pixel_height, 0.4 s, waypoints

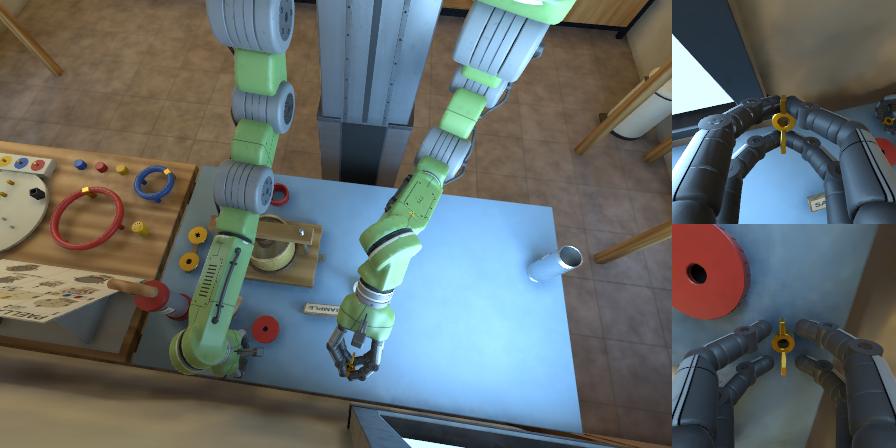R -245 889 40, 0 100 0, 0 0 -100, 20, tips 19 -18 147, 18 18 147, -18 18 146, -18 -18 146. L 26 660 12, -23 70 -67, -93 5 37, 0, tips 18 6 146, 18 -8 146, -18 -7 146, -18 7 146. Base. Camera 909, 0 91 40, 100 0 0

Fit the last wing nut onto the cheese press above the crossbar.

R237353020500500500490t500505500i500495500m500496500r500504500 L349364250t500473483i500538472m500538471r500462472
